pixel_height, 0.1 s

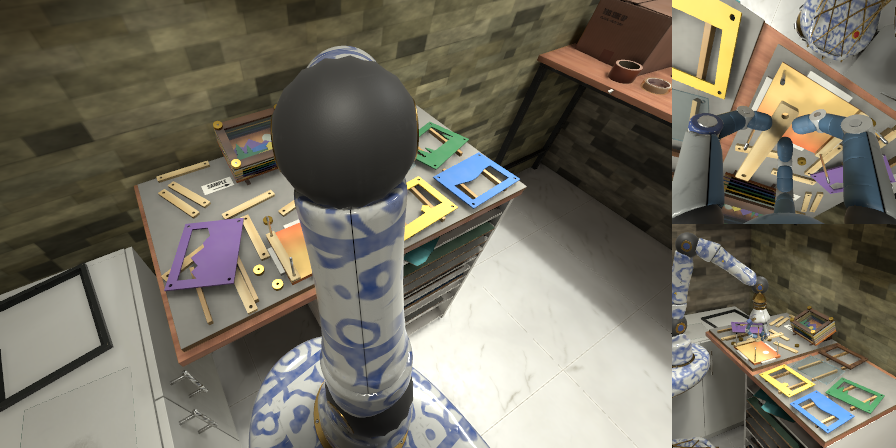R 21 534 483, 2 100 4, -87 4 -49, 23, tips 0 -23 133, 15 10 132, -15 10 131. Base. Camera 663, 0 77 64, 100 0 0

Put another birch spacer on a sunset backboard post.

R355216119500499499485t500503498i499498499m500498499
